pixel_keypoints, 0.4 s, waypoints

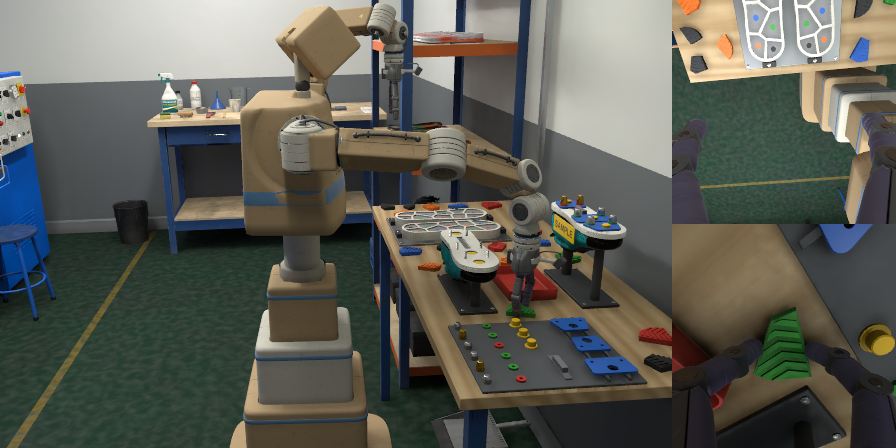R 427 191 1471, 2 95 30, -55 26 -79, 34, tips 0 -26 146, 0 25 146. L 178 -346 1981, 2 95 30, 2 30 -95, 126, tips 0 75 146, 0 -74 147. Base. Camera 649, -2 -95 -30

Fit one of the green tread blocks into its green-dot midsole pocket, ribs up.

R687545499686614495681623503t500506498i500491498 L556273500558337500554328500
